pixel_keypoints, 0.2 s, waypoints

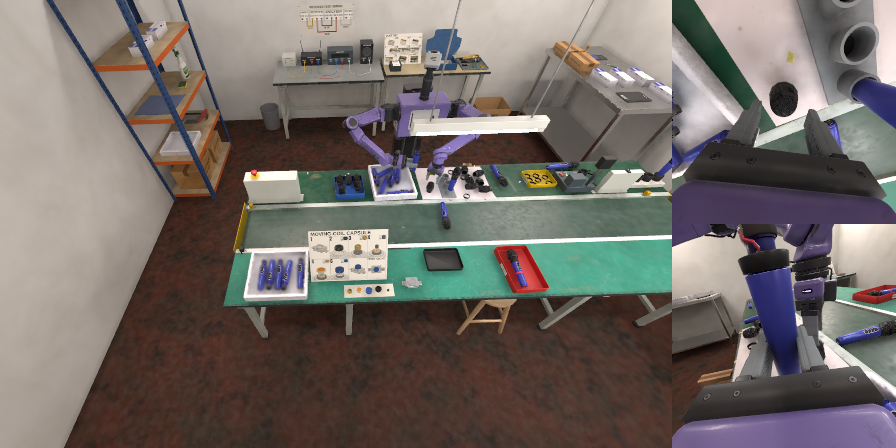R 542 -411 2016, 97 17 -16, -23 75 -62, 36. L 653 -298 2005, 2 63 77, 81 44 -38, 61. Base. Camera 1481, -2 -64 -77

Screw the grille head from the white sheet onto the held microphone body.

R561405500578406497578412503 L597421520598444520587437519 B500500501
